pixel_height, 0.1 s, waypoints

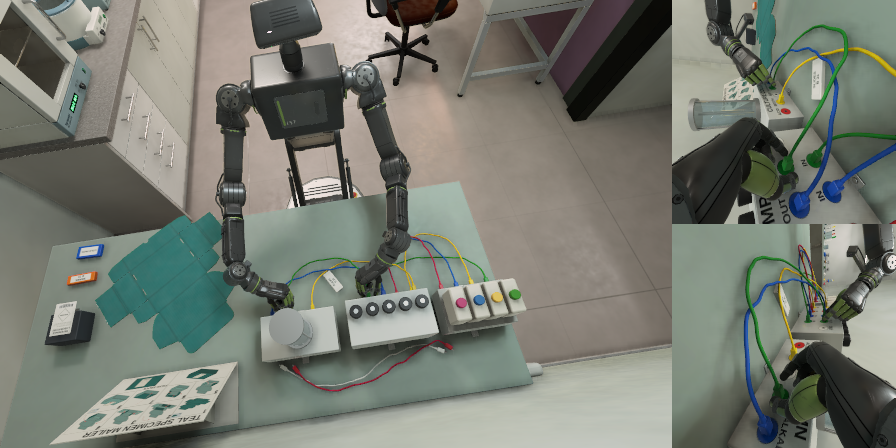R -263 1121 193, 19 74 -65, 96 0 28, 14, tips 15 26 125, 15 67 125, 7 43 72, -10 41 64, -22 40 58. L 35 1068 230, 9 74 -67, 99 -3 10, 14, tips 15 -26 125, 15 -68 126, 6 -43 73, -10 -42 64, -22 -40 57. Base. Camera 1175, -7 91 42, 100 7 0

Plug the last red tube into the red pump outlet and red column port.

R284307057500500500501t500499500i500499500m499500502r500500500l500500501 L368292109499499500501t500501499i500501500m500500501r501501501l500500500 B501500500
